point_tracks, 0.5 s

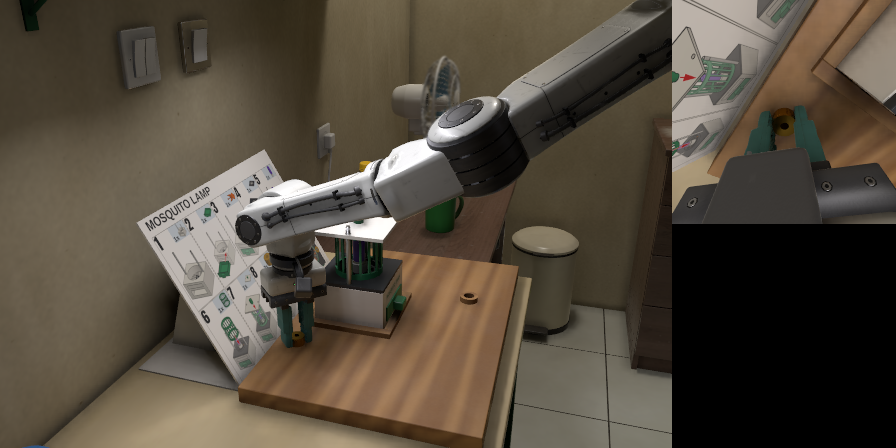R -65 183 1042, 3 93 37, 91 -18 38, 24. Base. Camera 1359, -3 -93 -37
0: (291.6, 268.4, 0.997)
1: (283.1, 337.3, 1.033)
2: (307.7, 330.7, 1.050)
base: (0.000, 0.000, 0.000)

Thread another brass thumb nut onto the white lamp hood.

0: (296.9, 255.6, 0.985)
1: (292.0, 326.2, 1.020)
2: (309.2, 318.9, 1.039)
